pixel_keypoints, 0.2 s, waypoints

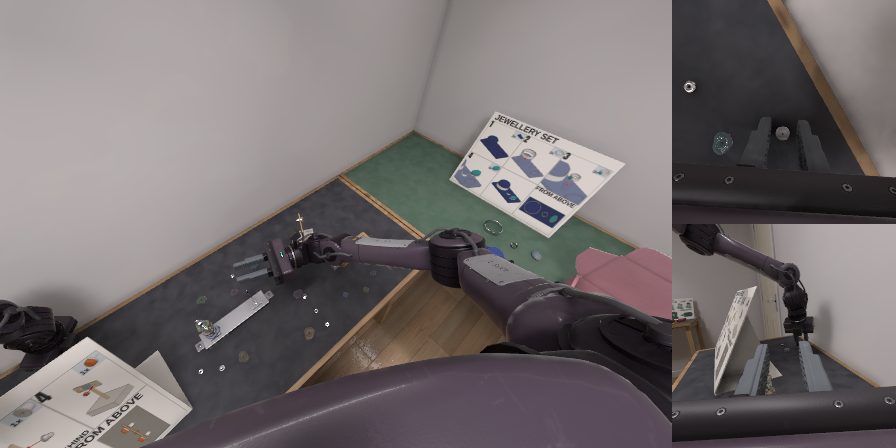R -239 122 620, -90 25 -34, -41 -72 56, 30. L -713 338 652, -41 60 69, -13 -78 61, 26. Base. Head -15 52. Camera 1603, 0 -61 -79

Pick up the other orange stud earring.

R451549500 L215672510237677508227705508 B500500500
